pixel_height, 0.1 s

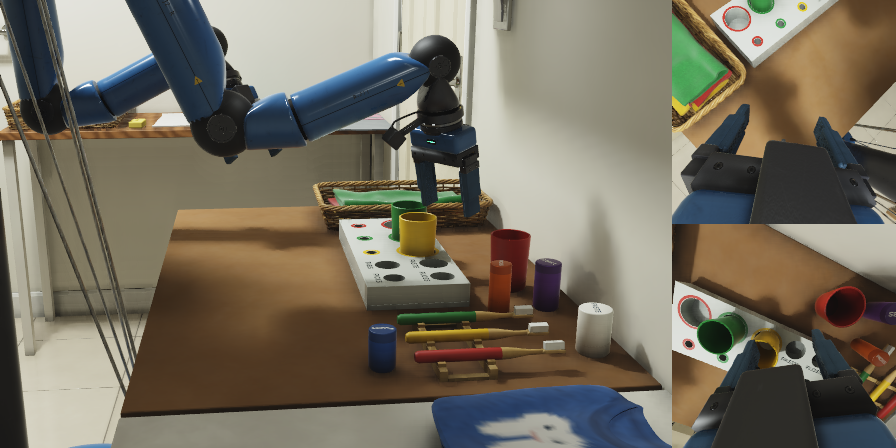R 178 323 1272, 16 98 14, 65 1 -76, 76. L -152 291 1517, 40 82 -41, -71 0 -70, 94. Base. Camera 447, 0 27 96, 100 0 0

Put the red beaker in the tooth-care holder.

R468203124500513500500 L252150156 B500500500
